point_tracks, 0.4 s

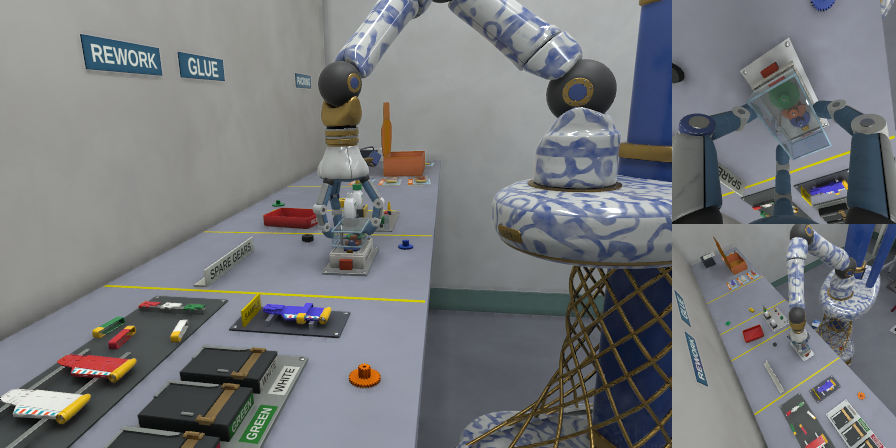R 16 5 855, 4 97 25, 30 22 -93, 65, tips 0 -39 145, 38 22 146, -33 17 144. Base. Camera 282, -4 -97 -25
0: (341.7, 160.4, 0.825)
1: (337.1, 220.9, 0.894)
2: (351.6, 231.5, 0.815)
3: (0.000, -0.039, 0.145)
4: (0.038, 0.022, 0.146)
5: (-0.033, 0.017, 0.144)
base: (0.000, 0.000, 0.000)

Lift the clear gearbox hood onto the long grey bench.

0: (327.1, 137.3, 0.821)
1: (326.1, 200.3, 0.884)
2: (333.9, 207.8, 0.818)
3: (0.000, -0.033, 0.143)
4: (0.025, 0.014, 0.143)
5: (-0.025, 0.015, 0.143)
